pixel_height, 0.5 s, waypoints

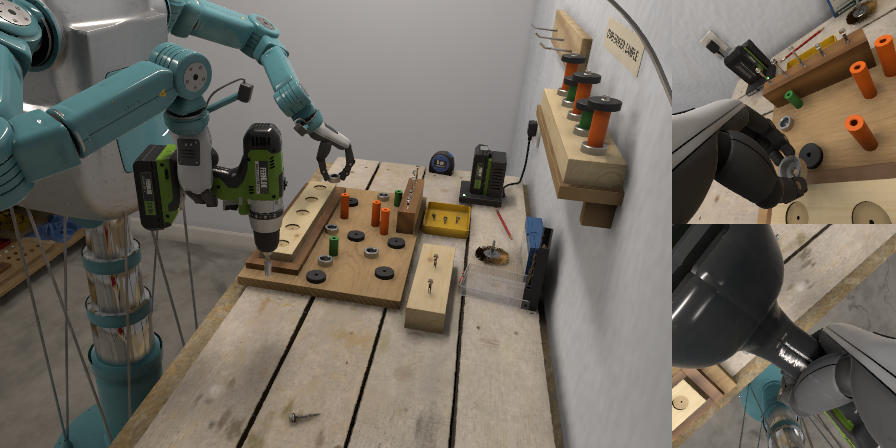R -190 391 922, 9 67 73, -9 74 -67, 0, tips 15 58 109, 21 44 88, 5 37 78. L 15 545 1395, 1 100 0, -96 0 -29, 25, tips 15 -27 124, 21 -66 125, 4 -67 125. Base. Camera 648, 1 44 90, 100 -3 0

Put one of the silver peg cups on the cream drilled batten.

R212186261497500498500t506531472i498488487m501498490 L318172096500500501485t501489498i500506499m501504499 B500500500
